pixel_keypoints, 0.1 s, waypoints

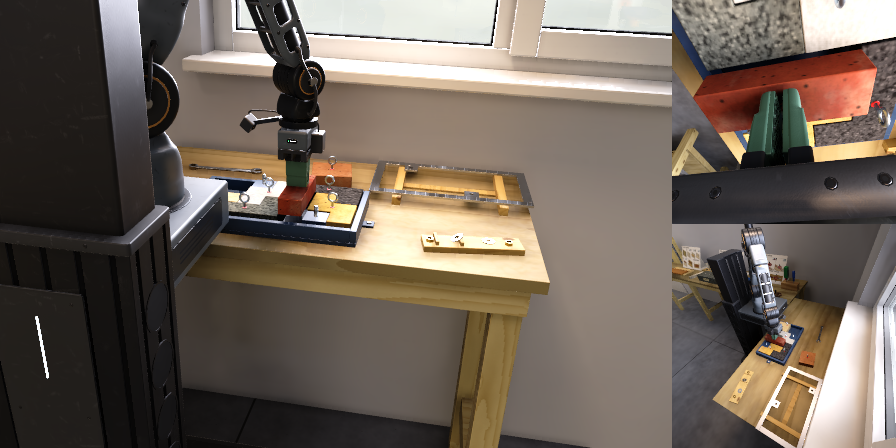R -71 -85 1168, -4 91 41, 17 -40 90, 4. Base. Camera 497, 4 -91 -41

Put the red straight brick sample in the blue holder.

R462340502460436504463432499 B500500500
